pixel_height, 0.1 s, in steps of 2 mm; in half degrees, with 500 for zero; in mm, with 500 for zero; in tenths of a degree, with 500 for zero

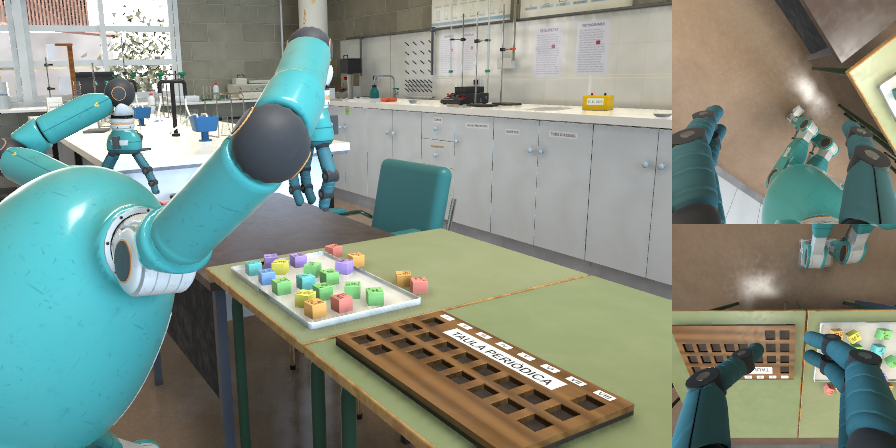R -40 201 1044, 0 100 0, -53 0 85, 44, tips 0 -31 146, 12 30 147, -12 30 147. L -531 273 1613, -1 100 0, 97 1 -25, 126, tips 0 75 145, 12 -74 147, -12 -74 147. Base. Camera 1251, -1 23 97, 100 2 0

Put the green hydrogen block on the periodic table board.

R313197525500500500501t500500500i500500500m500500500 L128187489 B511505500
